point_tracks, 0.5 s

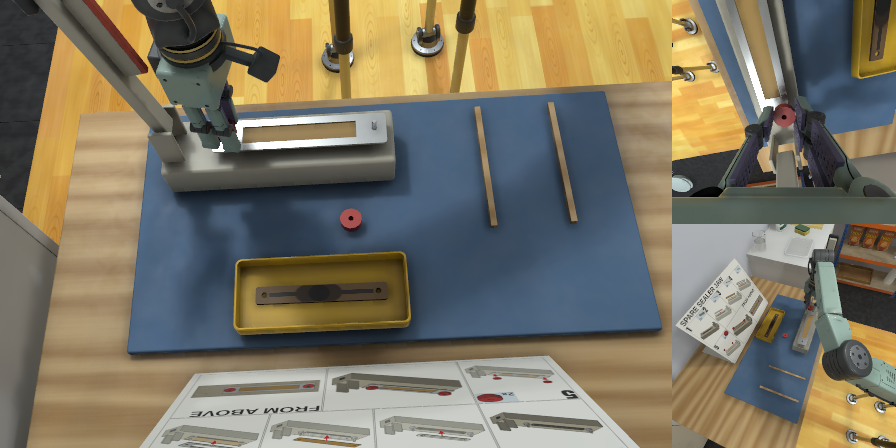R -134 -118 778, 6 42 91, -19 90 -40, 26. Camera 1580, -6 -41 -91
0: (197.2, 59.3, 0.669)
1: (227.4, 108.4, 0.787)
2: (217.4, 140.6, 0.769)

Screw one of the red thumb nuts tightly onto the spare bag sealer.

0: (190.6, 51.7, 0.681)
1: (218.0, 103.6, 0.798)
2: (214.9, 130.2, 0.781)
